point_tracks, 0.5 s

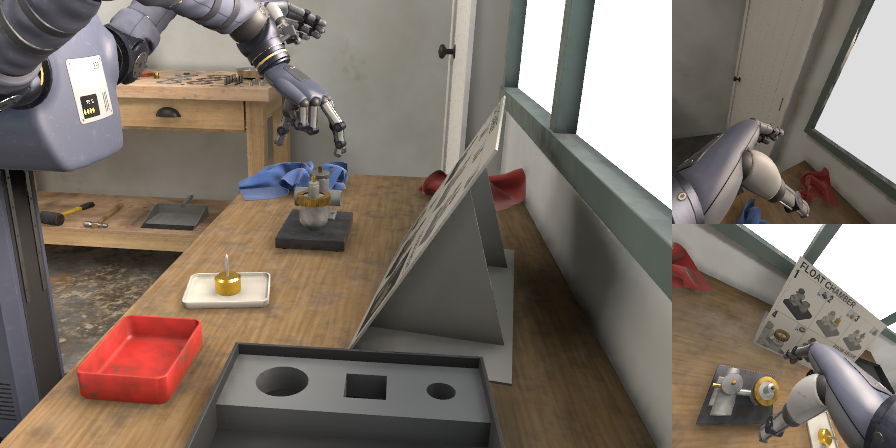R -46 -138 1058, -1 92 38, 89 18 -42, 96, tips 15 -12 123, 23 106 124, 6 106 125, -10 40 66, -22 39 60. L -57 -404 1299, 82 56 -8, -41 50 -76, 96, tips 15 12 123, 21 -106 124, 4 -106 125, -13 -107 122, -28 -104 102. Base. Camera 396, 1 -94 -33
0: (307.3, 71.1, 1.013)
1: (279.4, 138.3, 1.083)
2: (338.2, 146.8, 1.034)
3: (0.015, -0.012, 0.123)
4: (0.023, 0.106, 0.124)
5: (0.006, 0.106, 0.125)
6: (-0.010, 0.040, 0.066)
7: (-0.022, 0.039, 0.060)
10: (261.2, 0.3, 1.308)
11: (294.9, 38.4, 1.255)
12: (319.6, 23.7, 1.343)
13: (0.015, 0.012, 0.123)
14: (0.021, -0.106, 0.124)
15: (0.004, -0.106, 0.125)
16: (-0.013, -0.107, 0.122)
17: (-0.028, -0.104, 0.102)
base: (0.000, 0.000, 0.000)

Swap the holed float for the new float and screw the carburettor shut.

0: (312.8, 68.8, 1.005)
1: (283.3, 137.9, 1.070)
2: (343.1, 145.4, 1.020)
5: (0.005, 0.106, 0.125)
7: (-0.021, 0.039, 0.060)
10: (261.1, 0.3, 1.308)
11: (294.8, 38.4, 1.255)
12: (319.5, 23.7, 1.343)
